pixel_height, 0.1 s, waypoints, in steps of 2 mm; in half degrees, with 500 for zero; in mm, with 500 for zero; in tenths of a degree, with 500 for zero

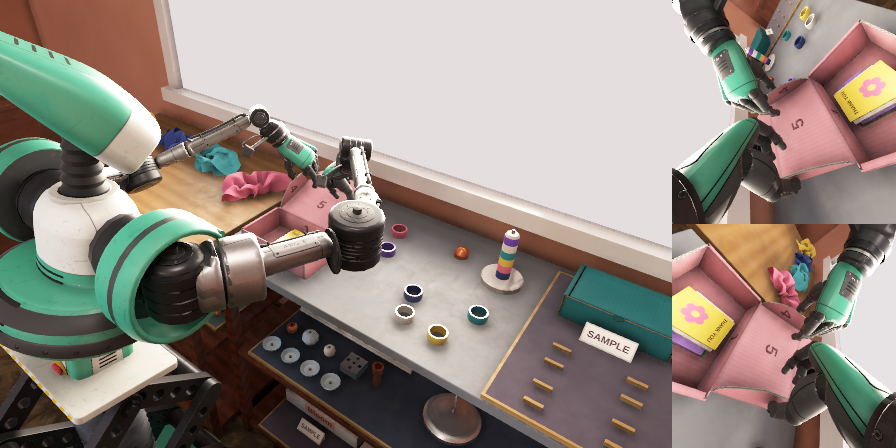R 22 672 1113, 28 94 19, -65 4 76, 29, tips 15 15 125, 15 75 125, 6 43 74, -10 40 66, -22 40 59. L -82 669 1196, 13 94 31, -89 -3 45, 30, tips 15 -14 125, 15 -75 125, 6 -44 74, -10 -40 66, -22 -39 59. Base. Camera 1590, 0 56 83, 100 0 0

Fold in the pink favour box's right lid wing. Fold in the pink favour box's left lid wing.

R337194462514492519483t501508499i500499500m500500500r500500500l500500500 L307181462485508481483t501493499i500500500m500500500r500500500l500500500 B500500500
